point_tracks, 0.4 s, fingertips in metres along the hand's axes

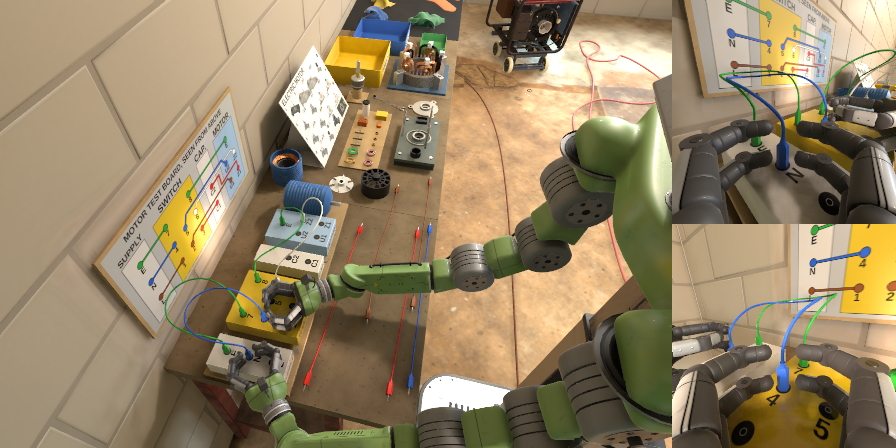R -186 225 1047, -93 28 -22, -35 -71 61, 23, tips 18 -19 131, 18 19 131, -18 19 131, -18 -19 131. L -214 307 979, -52 -64 56, 86 -41 32, 23, tips 18 19 130, 18 -19 131, -18 -20 131, -18 19 131. Base. Camera 1042, -1 -65 -76
0: (306.9, 295.1, 1.073)
1: (264.8, 317.0, 1.034)
2: (260.8, 303.1, 1.060)
3 thumb: (0.018, -0.019, 0.131)
4 index: (0.018, 0.019, 0.131)
5 middle: (-0.018, 0.019, 0.131)
6 ring: (-0.018, -0.019, 0.131)
10: (267.4, 393.8, 0.911)
11: (254.5, 345.6, 0.986)
12: (238.2, 354.5, 0.972)
13 thumb: (0.018, 0.019, 0.130)
14 index: (0.018, -0.019, 0.131)
15 middle: (-0.018, -0.020, 0.131)
16 ring: (-0.018, 0.019, 0.131)
base: (0.000, 0.000, 0.000)

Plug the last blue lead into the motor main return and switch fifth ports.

0: (326.1, 278.8, 1.087)
1: (287.4, 303.8, 1.048)
2: (281.7, 291.1, 1.071)
3 thumb: (0.018, -0.018, 0.131)
4 index: (0.018, 0.019, 0.130)
6 ring: (-0.018, -0.018, 0.131)
10: (277.3, 403.5, 0.879)
11: (265.2, 354.5, 0.962)
12: (249.1, 363.0, 0.950)
14 index: (0.018, -0.018, 0.130)
15 middle: (-0.018, -0.019, 0.131)
16 ring: (-0.018, 0.018, 0.130)
